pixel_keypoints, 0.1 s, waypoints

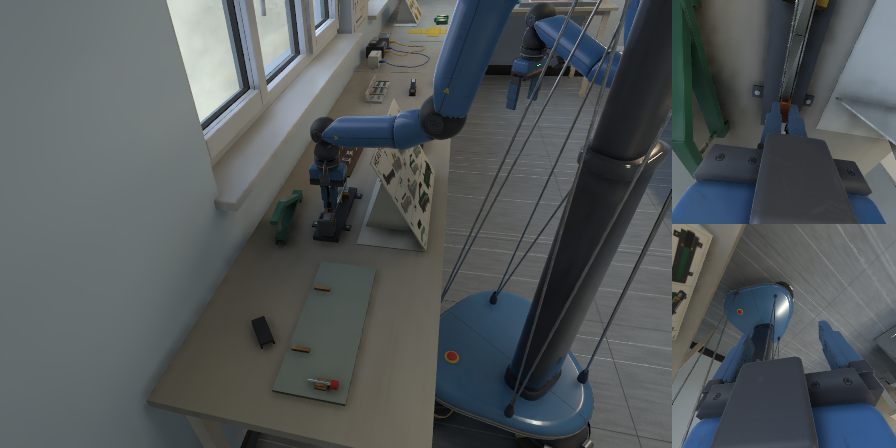R 555 -369 1229, 6 79 61, 81 -40 44, 94. L -16 -61 1195, 6 79 61, 97 10 -22, 12. Base. Camera 1501, -6 -79 -61

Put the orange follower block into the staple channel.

R693252499 L491417503497471504489471502 B500500500
